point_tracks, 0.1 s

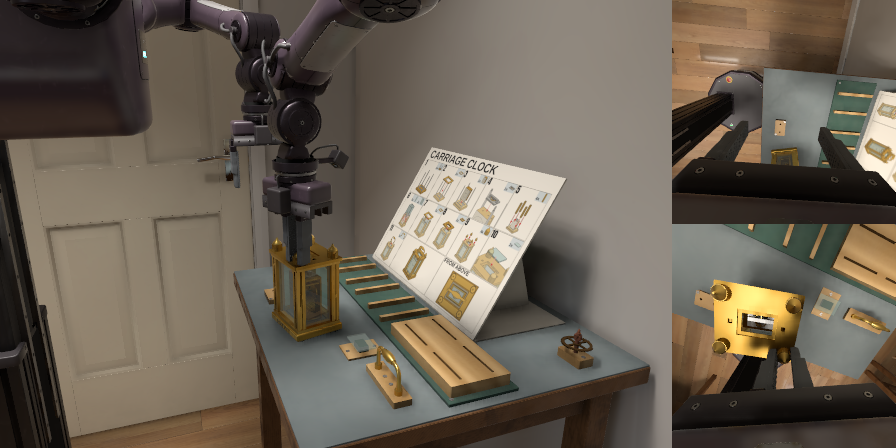R -60 49 757, 1 96 28, 72 19 -67, 16. L -153 -91 985, 0 96 28, 95 -9 31, 91. Base. Camera 411, 0 -96 -28
0: (294.7, 179.3, 0.723)
1: (289.4, 251.2, 0.769)
2: (304.8, 256.6, 0.745)
10: (258.3, 119.6, 0.951)
11: (287.4, 177.2, 1.002)
12: (233.8, 180.7, 0.967)
base: (0.000, 0.000, 0.000)

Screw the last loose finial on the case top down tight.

0: (294.8, 179.5, 0.724)
1: (285.6, 250.6, 0.773)
2: (308.9, 257.6, 0.742)
10: (258.4, 119.6, 0.951)
11: (287.5, 177.3, 1.002)
12: (233.8, 180.7, 0.967)
